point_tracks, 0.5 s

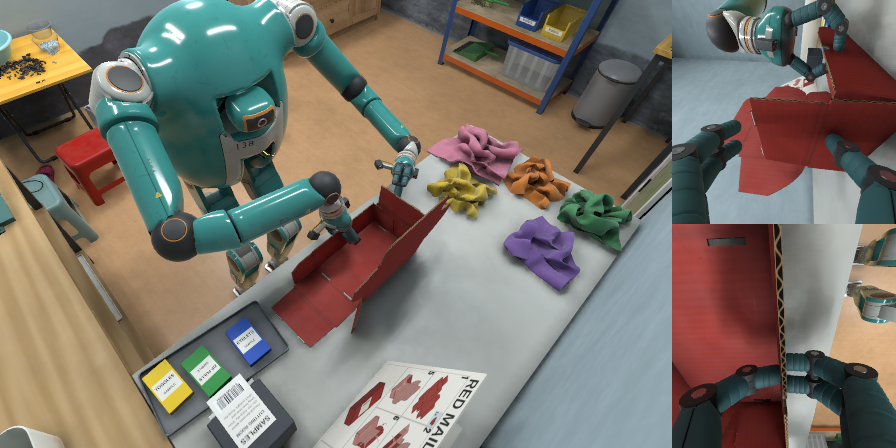R 18 30 1007, 18 45 87, -72 -54 43, 0, tips 0 -10 128, 12 5 129, -12 5 129. L 157 -70 994, -27 68 -68, -6 70 71, 88, tips 0 53 146, 12 -52 146, -12 -53 147. Base. Camera 1633, 2 -61 -79
0: (333.4, 213.0, 0.902)
1: (344.8, 236.7, 1.003)
2: (339.3, 232.4, 1.011)
3: (0.000, -0.010, 0.128)
4: (0.012, 0.005, 0.129)
5: (-0.012, 0.005, 0.129)
10: (402.2, 169.1, 1.076)
11: (391.9, 210.9, 1.033)
12: (399.1, 179.7, 0.956)
13: (0.000, 0.053, 0.146)
14: (0.012, -0.052, 0.146)
15: (-0.012, -0.053, 0.147)
base: (0.000, 0.000, 0.000)

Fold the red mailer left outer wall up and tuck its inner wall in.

0: (333.9, 215.7, 0.910)
1: (344.4, 238.8, 1.011)
2: (339.0, 234.5, 1.020)
3: (0.000, 0.007, 0.116)
4: (0.012, -0.009, 0.121)
5: (-0.012, -0.010, 0.120)
10: (405.2, 175.4, 1.076)
11: (394.2, 215.0, 1.030)
12: (399.5, 192.8, 0.968)
13: (0.000, 0.042, 0.146)
14: (0.012, -0.038, 0.146)
15: (-0.012, -0.039, 0.147)
